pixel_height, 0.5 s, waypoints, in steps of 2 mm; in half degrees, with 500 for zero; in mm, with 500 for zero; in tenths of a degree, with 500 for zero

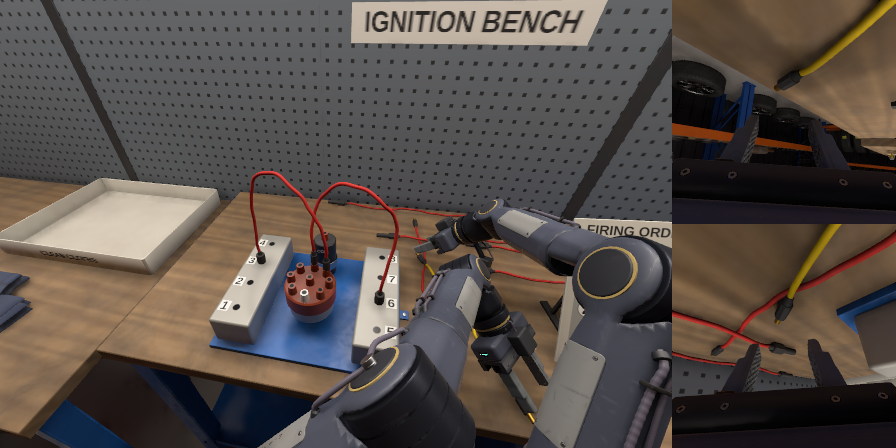R 253 516 592, -44 75 50, -75 0 -66, 51. L 343 517 209, 50 62 -61, 77 0 64, 54. Base. Camera 1433, 0 60 80, 100 0 0

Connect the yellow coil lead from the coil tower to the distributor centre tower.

R424243458 L522400433500495500494 B500500500
